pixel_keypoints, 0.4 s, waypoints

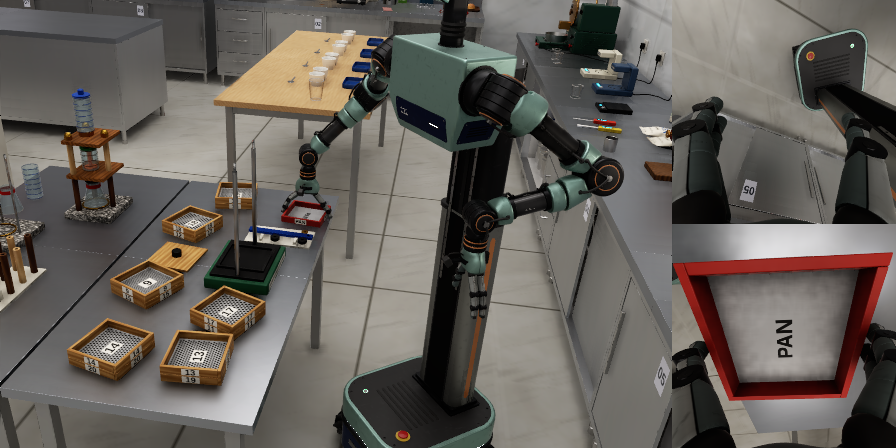R -110 -39 2424, -4 89 45, -97 -15 20, 126, tips 0 -89 136, 12 89 137, -12 89 137. L 343 191 1694, -4 89 45, -22 -45 87, 126, tips 0 75 145, 12 -74 147, -12 -74 147. Base. Camera 1085, 4 -89 -45

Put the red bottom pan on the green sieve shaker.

R471439500489487500452479500t500498499i500502499m500502499 L635548500618585500640630500 B500499500
